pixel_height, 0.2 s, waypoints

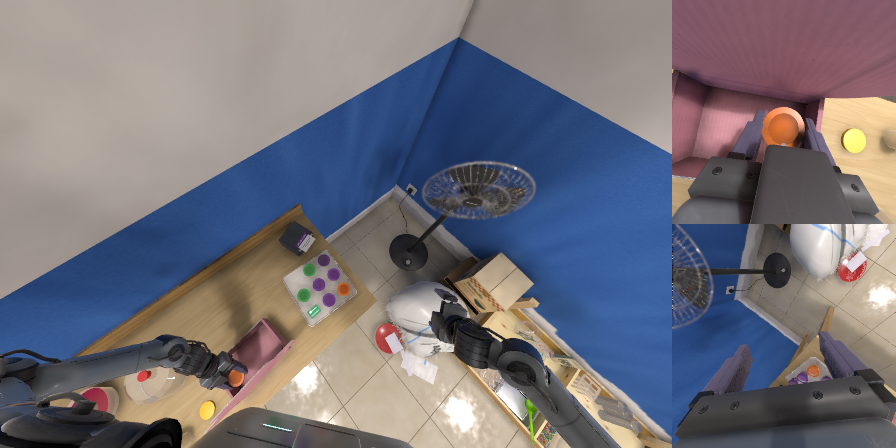R 313 739 45, 7 91 42, -16 42 -89, 94. L -349 940 -171, 39 85 -37, -69 0 -72, 54. Base. Head 10 66. Camera 1045, 0 91 41, 100 0 0

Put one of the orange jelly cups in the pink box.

R436307307500501500500 L245377047500500500498 B500500500 E504500
